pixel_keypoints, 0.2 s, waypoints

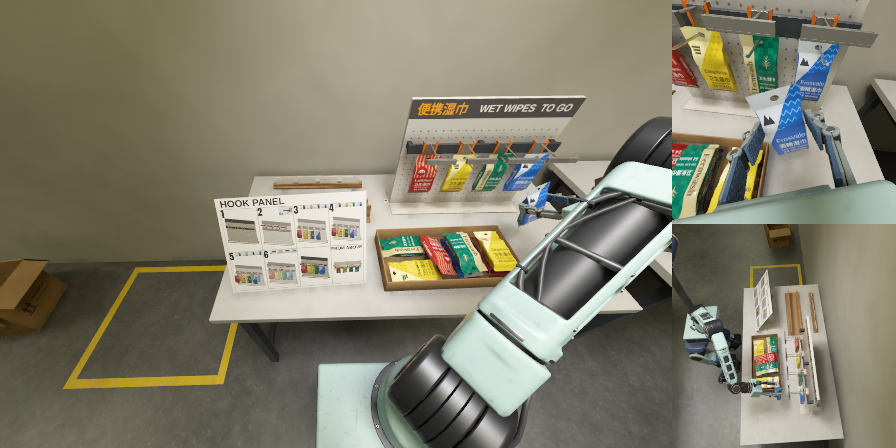R 619 -64 740, -7 -27 96, 92 -38 -4, 69. Base. Camera 715, 0 -66 -75

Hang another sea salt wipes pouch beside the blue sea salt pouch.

R749470509696460504721454509
